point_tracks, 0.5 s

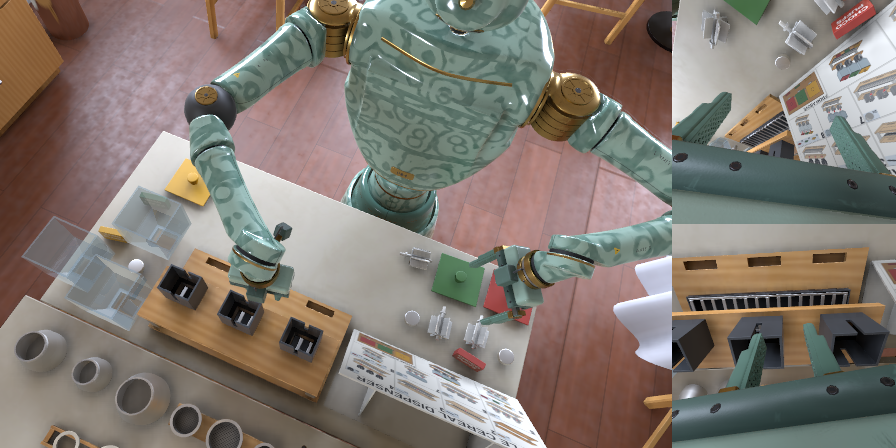R -142 136 939, -7 42 90, 97 22 -3, 43. L 299 139 953, -48 40 78, 7 91 -42, 110. Base. Camera 1153, 7 -42 -90
0: (260.0, 270.8, 0.831)
1: (249.3, 286.8, 0.940)
2: (279.5, 293.9, 0.938)
10: (528.3, 272.2, 0.859)
11: (487.7, 322.4, 0.926)
12: (474.9, 260.9, 0.980)
base: (0.000, 0.000, 0.000)

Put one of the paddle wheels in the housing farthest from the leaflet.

0: (332.2, 252.0, 0.904)
1: (315.1, 276.3, 1.006)
2: (342.3, 267.5, 1.019)
10: (528.2, 272.3, 0.859)
11: (487.7, 322.4, 0.926)
12: (474.9, 260.9, 0.980)
